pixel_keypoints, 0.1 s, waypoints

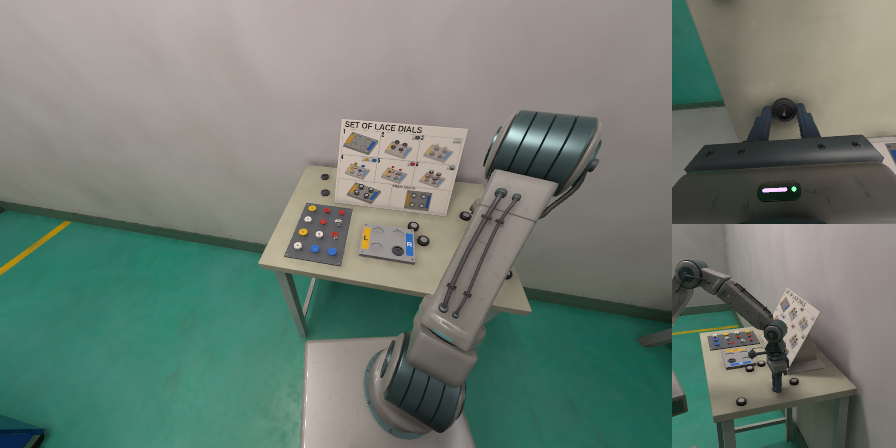R 472 25 741, 1 67 74, -98 -14 13, 36. Base. Camera 582, 0 -67 -74

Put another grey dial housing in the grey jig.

R660466489649509491635505489 B500500500
